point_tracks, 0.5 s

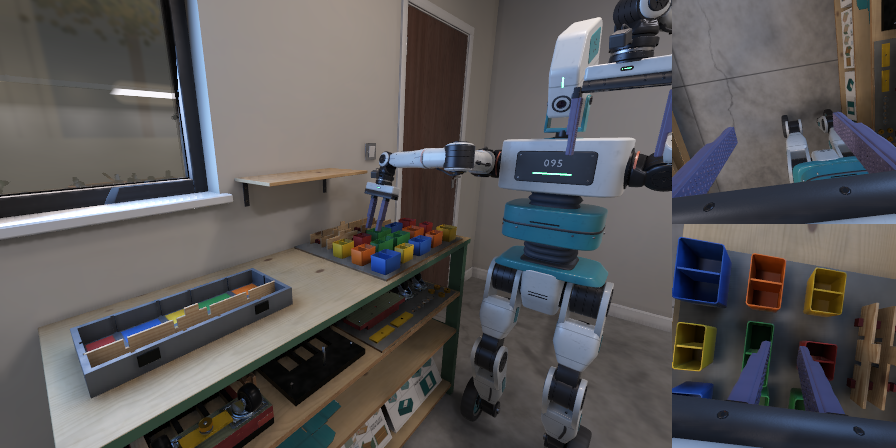R 146 10 1210, -21 97 12, -70 -24 67, 36. L 571 -153 644, 2 97 26, -70 -17 69, 128. Base. Camera 443, -2 -97 -26
0: (379.6, 195.5, 1.196)
1: (378.3, 227.5, 1.191)
2: (367.0, 224.0, 1.229)
10: (623.4, 86.6, 0.613)
11: (567.0, 148.8, 0.695)
12: (661.4, 149.4, 0.593)
base: (0.000, 0.000, 0.000)

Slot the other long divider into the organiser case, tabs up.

0: (384.4, 191.2, 1.298)
1: (382.3, 220.6, 1.297)
2: (371.8, 217.1, 1.334)
10: (623.3, 86.6, 0.613)
11: (567.0, 148.8, 0.695)
12: (661.4, 149.4, 0.593)
